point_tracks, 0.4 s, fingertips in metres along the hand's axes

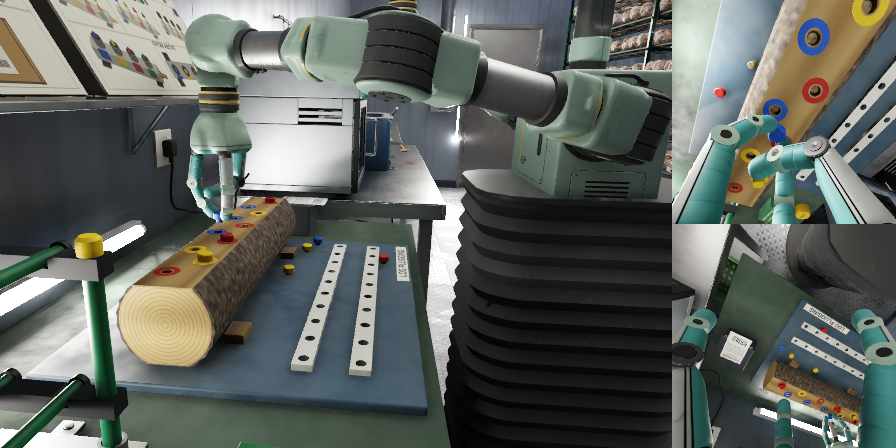R 134 -284 1035, -2 97 26, -10 26 -96, 142, tips 0 -82 147, 71 41 147, -71 41 147. L -177 -24 756, -2 97 26, 63 -19 75, 25, tips 0 -26 110, 15 -9 148, -16 -9 148. Base. Camera 331, 2 -97 -26
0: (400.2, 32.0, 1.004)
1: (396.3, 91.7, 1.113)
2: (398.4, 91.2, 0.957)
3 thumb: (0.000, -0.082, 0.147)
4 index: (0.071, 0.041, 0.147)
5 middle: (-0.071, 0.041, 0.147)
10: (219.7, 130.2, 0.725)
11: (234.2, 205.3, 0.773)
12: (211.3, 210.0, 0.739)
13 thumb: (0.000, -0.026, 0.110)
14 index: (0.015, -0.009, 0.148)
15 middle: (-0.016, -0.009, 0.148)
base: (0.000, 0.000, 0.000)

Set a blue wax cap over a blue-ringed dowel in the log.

0: (400.2, 32.0, 1.004)
1: (396.4, 91.7, 1.113)
2: (398.5, 91.2, 0.957)
10: (217.1, 131.6, 0.737)
11: (228.1, 206.3, 0.779)
12: (212.6, 209.2, 0.758)
14 index: (0.005, -0.008, 0.144)
15 middle: (-0.006, -0.007, 0.144)
